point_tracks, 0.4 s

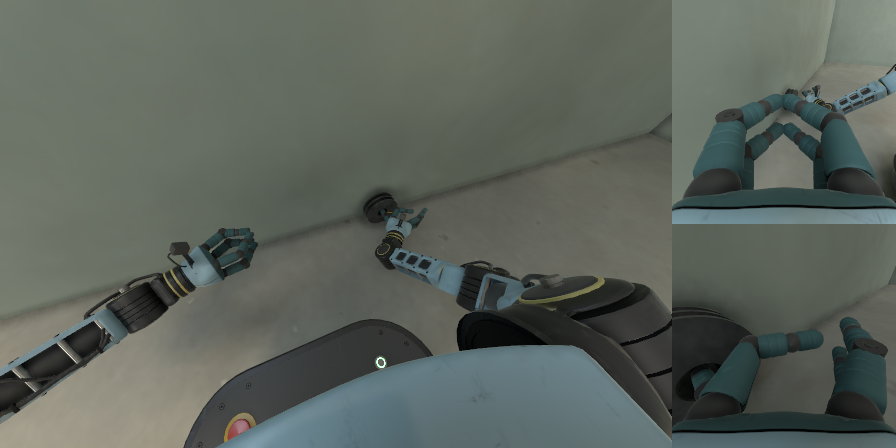R 259 -57 838, 41 -72 56, 91 33 -26, 25, tips 18 25 104, 19 66 131, -19 66 131, -19 -94 114. L -199 36 509, 72 -52 47, 70 56 -44, 0, tips 19 5 130, 19 -8 130, -19 -7 130, -19 6 130. Base. Head -22 52. Camera 712, 0 -61 -79
0: (395.7, 231.6, 0.772)
1: (398.2, 205.9, 0.844)
2: (410.2, 209.7, 0.833)
3: (0.018, 0.025, 0.104)
4: (0.019, 0.066, 0.131)
5: (-0.019, 0.066, 0.131)
6: (-0.019, -0.094, 0.114)
10: (194.2, 271.5, 0.453)
11: (249.8, 241.5, 0.505)
12: (245.2, 236.2, 0.514)
13: (0.019, 0.005, 0.130)
14: (0.019, -0.008, 0.130)
15: (-0.019, -0.007, 0.130)
16: (-0.019, 0.006, 0.130)
base: (0.000, 0.000, 0.000)
head: (-0.387, 0.907)

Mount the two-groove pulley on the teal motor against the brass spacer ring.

0: (389.9, 229.5, 0.773)
1: (392.8, 204.2, 0.846)
2: (404.7, 207.9, 0.835)
3: (0.018, 0.024, 0.104)
5: (-0.019, 0.065, 0.131)
6: (-0.019, -0.093, 0.114)
10: (194.1, 271.5, 0.453)
11: (249.8, 241.5, 0.505)
12: (245.2, 236.2, 0.514)
13: (0.019, 0.004, 0.129)
14: (0.019, -0.004, 0.129)
15: (-0.019, -0.004, 0.129)
16: (-0.019, 0.004, 0.129)
